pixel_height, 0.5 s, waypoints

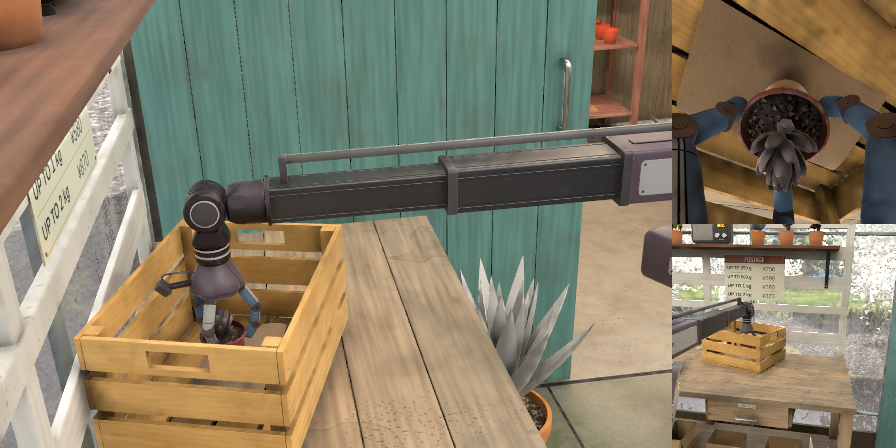R -241 744 1198, 0 100 0, 20 0 98, 72, tips 0 -45 147, 39 22 146, -37 20 147. Camera 844, -2 41 91, 100 6 0

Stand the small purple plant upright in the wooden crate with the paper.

R225344079500500500484t500504499i491497499m510497498
